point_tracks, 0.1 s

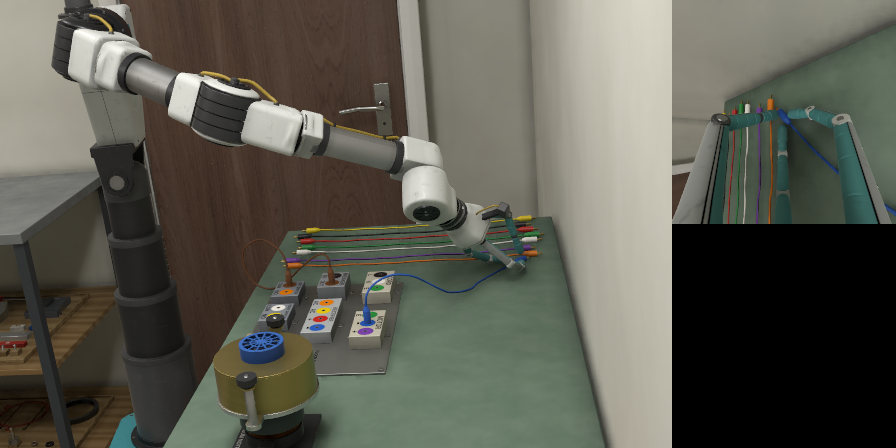R 345 66 1761, 66 39 64, -41 90 -13, 18, tips 0 -17 199, 14 5 198, -14 5 198. Base. Camera 664, -11 -94 -31
0: (479.6, 233.4, 1.684)
1: (518.1, 248.5, 1.764)
2: (510.5, 266.5, 1.759)
3: (0.000, -0.017, 0.199)
4: (0.014, 0.005, 0.198)
5: (-0.014, 0.005, 0.198)
base: (0.000, 0.000, 0.000)

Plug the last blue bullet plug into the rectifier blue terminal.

0: (479.6, 234.3, 1.686)
1: (518.5, 248.1, 1.766)
2: (509.6, 268.9, 1.760)
4: (0.016, 0.011, 0.200)
5: (-0.015, 0.011, 0.200)
